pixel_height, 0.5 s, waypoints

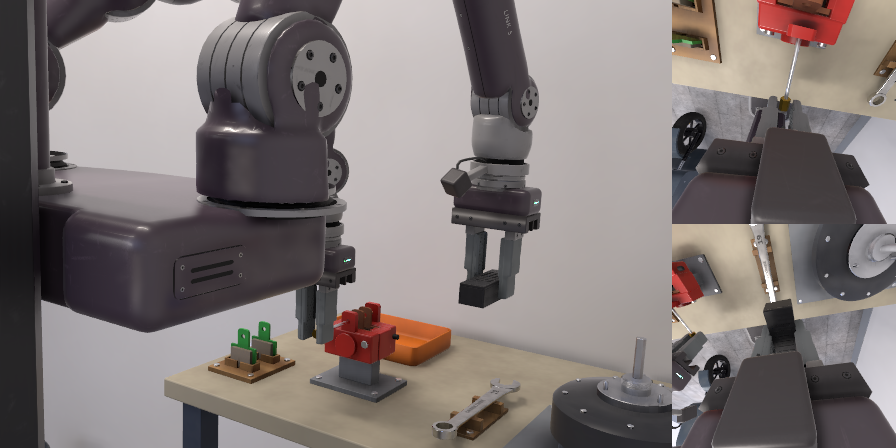R 199 217 906, 0 100 1, 83 1 -56, 31. L -16 315 1002, 1 100 1, 83 0 -56, 20. Base. Camera 427, 1 16 99, 100 -4 0

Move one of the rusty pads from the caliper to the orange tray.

R490283212499501500469 L330299153499458500500 B500500500
